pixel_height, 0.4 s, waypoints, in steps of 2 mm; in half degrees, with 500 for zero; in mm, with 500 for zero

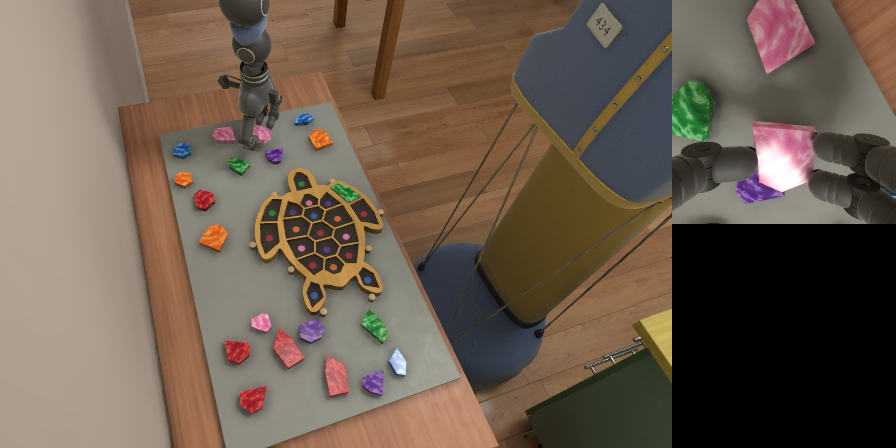R -118 897 822, 0 100 3, 32 -3 95, 37, tips 0 -30 159, 15 29 161, -15 29 160. Camera 1813, 6 84 53, 100 -8 0

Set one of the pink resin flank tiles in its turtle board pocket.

R278151462499571499486t500503499i500497499m500498499
